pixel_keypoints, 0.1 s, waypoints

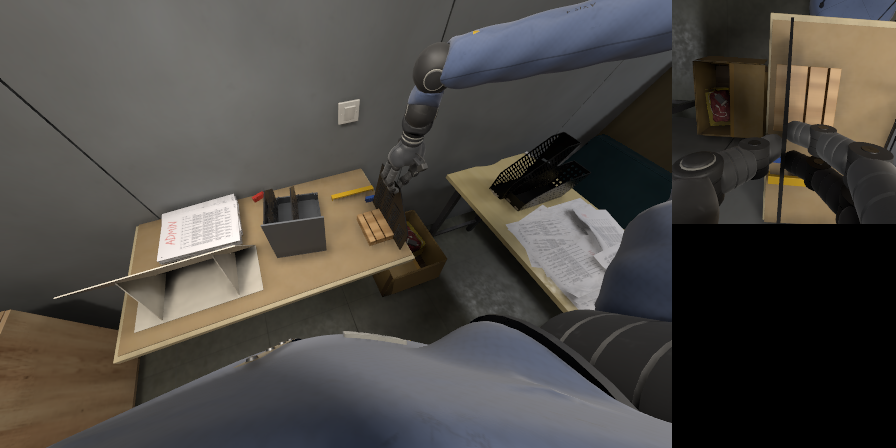R 211 -135 774, 0 55 84, -94 28 -18, 0, tips 0 -11 176, 15 10 178, -15 10 178. Base. Head -5 56. Camera 1729, 0 -55 -83

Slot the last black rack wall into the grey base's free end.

R568398500562439499557441499t500531481i500476487m500476487 B500500500
